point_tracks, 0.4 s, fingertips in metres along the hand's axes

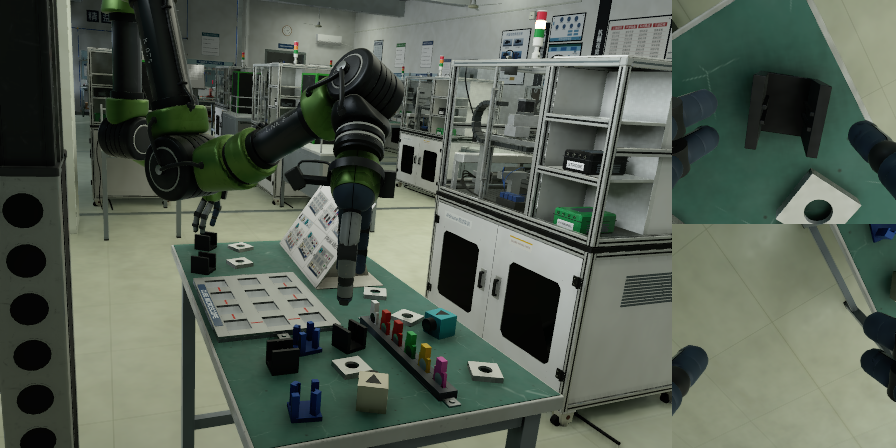R 15 63 689, -7 97 24, 9 -24 97, 90, tips 0 -54 146, 12 53 147, -12 53 147. L -410 4 1777, -27 92 28, 22 -22 95, 76, tips 0 47 145, 12 -46 146, -12 -46 146. Base. Camera 530, 7 -97 -24
0: (355.1, 177.6, 0.660)
1: (344.1, 290.0, 0.636)
2: (350.3, 260.6, 0.743)
3 thumb: (0.000, -0.054, 0.146)
4 index: (0.012, 0.053, 0.147)
5 middle: (-0.012, 0.053, 0.147)
10: (213.3, 188.6, 1.743)
11: (211.9, 221.0, 1.822)
12: (198.4, 227.7, 1.731)
13 thumb: (0.000, 0.047, 0.145)
14 index: (0.012, -0.046, 0.146)
15 middle: (-0.012, -0.046, 0.146)
base: (0.000, 0.000, 0.000)

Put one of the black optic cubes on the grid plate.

0: (355.0, 177.6, 0.660)
1: (344.0, 290.1, 0.636)
2: (350.2, 260.7, 0.743)
3 thumb: (0.000, -0.054, 0.145)
10: (213.2, 190.4, 1.745)
11: (211.8, 222.7, 1.823)
12: (198.2, 229.4, 1.734)
13 thumb: (0.000, 0.045, 0.145)
14 index: (0.012, -0.044, 0.146)
15 middle: (-0.012, -0.044, 0.146)
